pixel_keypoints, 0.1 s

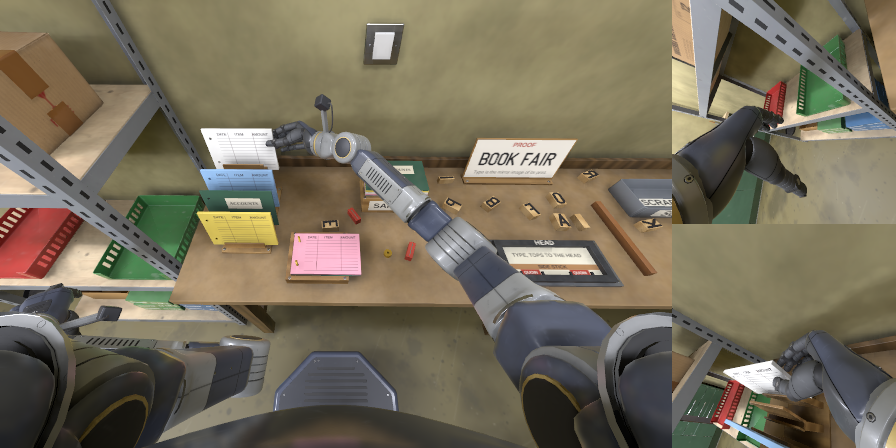R -169 -222 656, -97 17 18, 0 -72 69, 16, tips 15 32 124, 21 62 126, 4 62 125, -13 62 121, -27 65 109. L -543 200 519, -34 58 74, 51 78 -37, 96, tips 15 12 123, 21 -106 124, 4 -106 125, -13 -107 122, -28 -104 102. Base. Head 0 56. Camera 628, 0 -56 -83

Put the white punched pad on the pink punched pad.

R478357501434377505436370497t500500500i500500500r500500500l500500500 L212611500
